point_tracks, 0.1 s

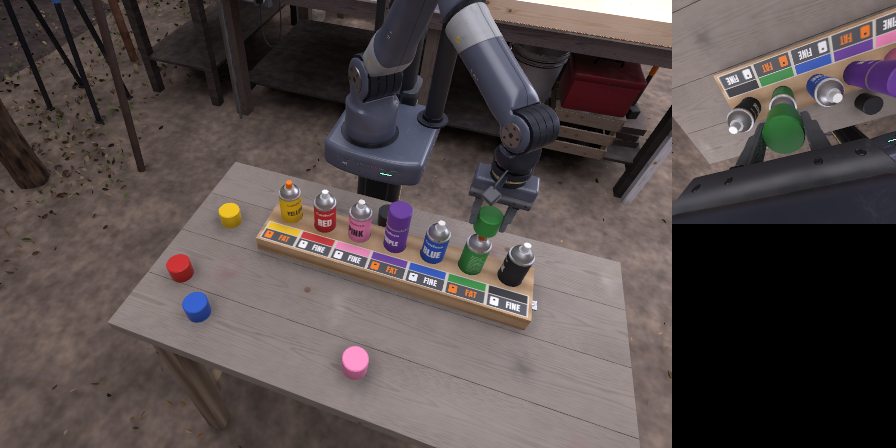R 306 -6 848, -2 66 75, -93 -28 22, 48. Base. Camera 820, 2 -66 -75
0: (506.9, 175.9, 0.758)
1: (504.7, 225.0, 0.841)
2: (470.3, 215.4, 0.856)
base: (0.000, 0.000, 0.000)

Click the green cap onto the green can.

0: (507.1, 177.9, 0.759)
1: (504.4, 226.5, 0.842)
2: (471.6, 217.5, 0.857)
